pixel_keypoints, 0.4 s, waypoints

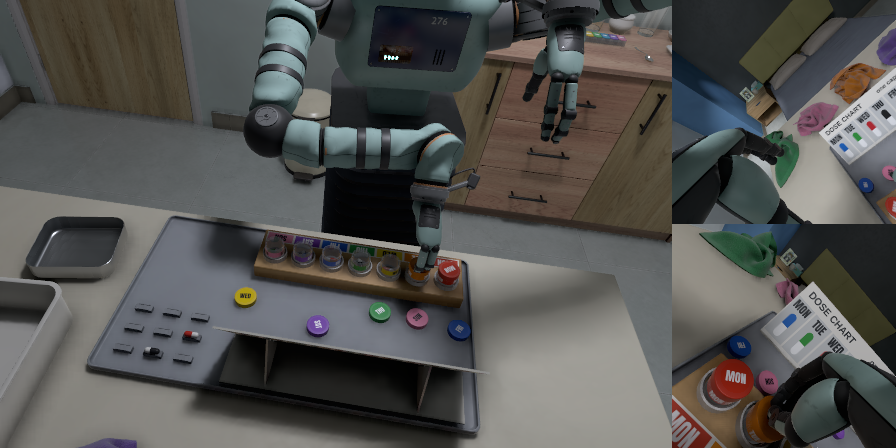R 157 69 862, -7 72 70, -14 68 -72, 0, tips 14 36 100, 17 46 102, 3 48 102. L 278 -151 653, -7 71 70, 0 -70 71, 81, tips 13 10 103, 18 -89 104, 3 -90 105. Base. Camera 721, 7 -71 -70

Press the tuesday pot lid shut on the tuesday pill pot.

R600479491586537503585565484t498484504i500511503m500509503 L738206497690308498713368498 B500500500
